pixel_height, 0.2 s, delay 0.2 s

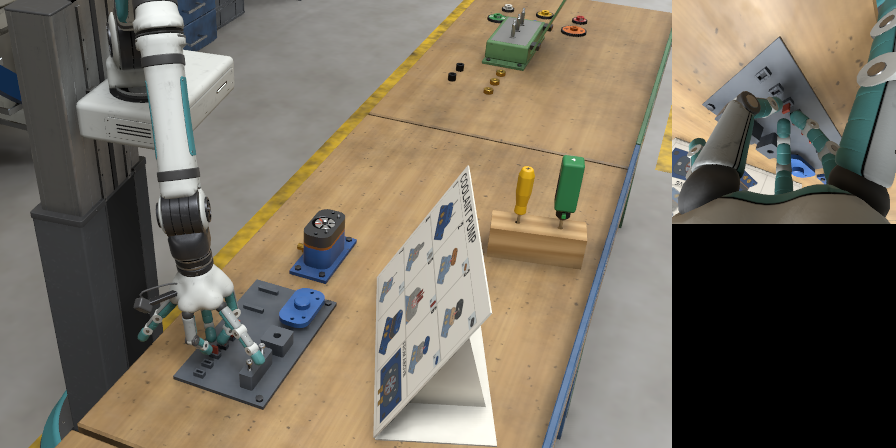R -185 974 1123, 13 99 -5, 39 0 92, 17, tips 0 -17 147, 112 -36 129, 10 13 147, -10 13 147, -113 -37 129. Base. Camera 1020, 1 55 84, 100 -3 0

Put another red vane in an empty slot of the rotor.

R211344038500500500501t500500500i500500500m500500500r500500500l500500500
